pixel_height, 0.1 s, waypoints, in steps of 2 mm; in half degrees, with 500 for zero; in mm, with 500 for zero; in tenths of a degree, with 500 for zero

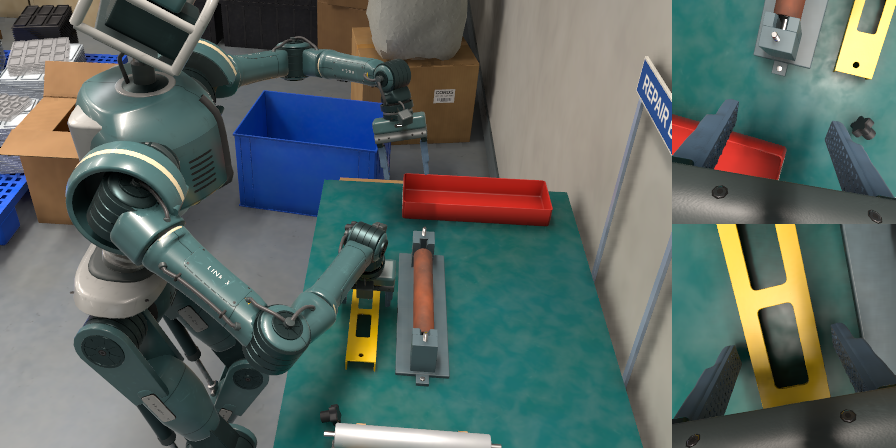R 65 999 1119, 3 94 33, 100 0 -10, 78. L 157 844 1360, 17 94 -30, -98 20 6, 75. Base. Camera 1827, 0 59 81, 100 0 0

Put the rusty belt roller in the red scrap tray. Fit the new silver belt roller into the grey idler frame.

R365292424500499500500 L405170491500499500500 B500500500
